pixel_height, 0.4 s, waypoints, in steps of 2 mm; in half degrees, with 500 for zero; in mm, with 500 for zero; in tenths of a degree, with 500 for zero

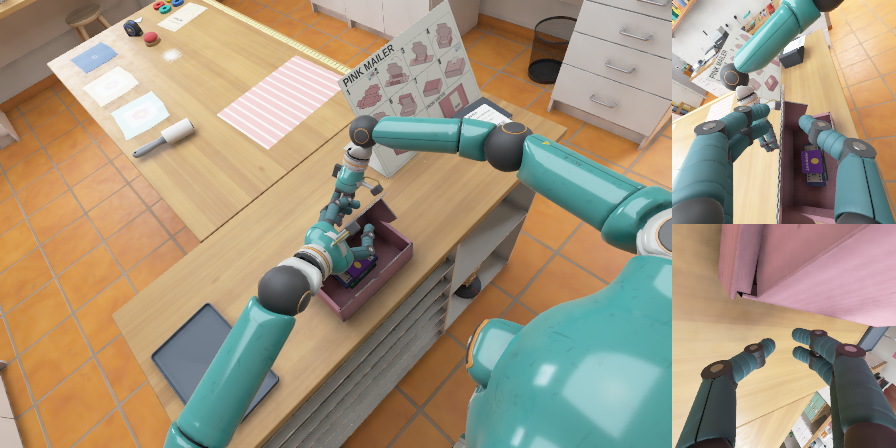R -137 803 561, -40 84 -36, -33 -50 -80, 18, tips 0 -18 146, 12 17 146, -12 17 146. L -63 588 400, 41 48 78, 56 55 -62, 32, tips 0 26 145, 12 -23 146, -12 -24 147. Base. Camera 1697, -15 82 55, 98 18 0

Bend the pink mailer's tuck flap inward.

R341219447500500500501t500500499i500500500m500500500 L355217538497499498501t500500500i500500500m500500500 B500500500
